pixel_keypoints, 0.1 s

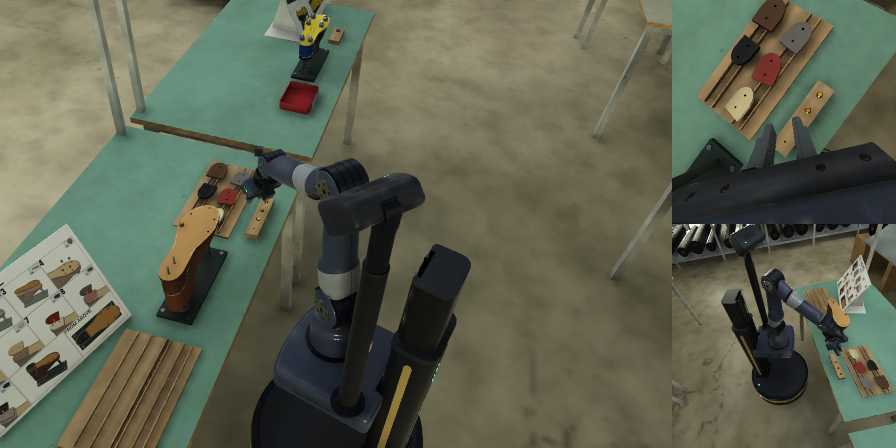R -244 -81 1715, -36 34 87, 78 -40 48, 25. Base. Camera 1318, 8 -69 -72

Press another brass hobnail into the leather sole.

R430448521414474521427467520 B500500500
